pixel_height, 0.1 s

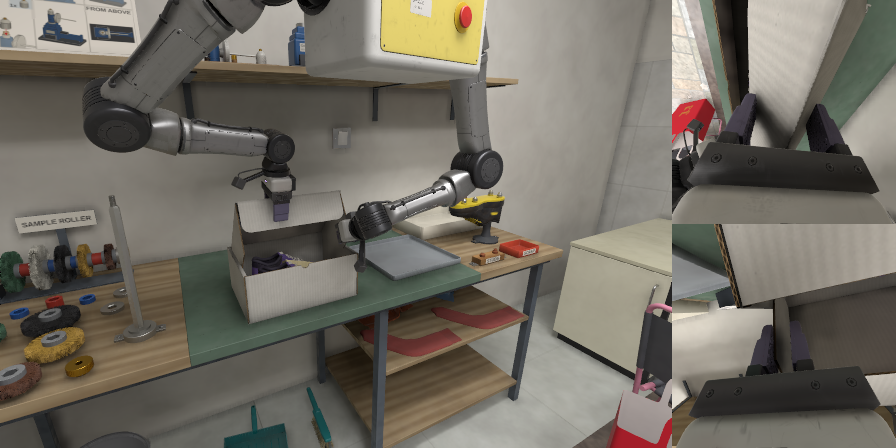R 22 325 913, -38 49 78, -91 -3 -42, 18. L -161 236 867, -8 98 16, -44 -18 88, 63. Base. Camera 499, 0 30 95, 100 1 0

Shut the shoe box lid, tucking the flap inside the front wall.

R347233185500500500499 L275210262500500500499
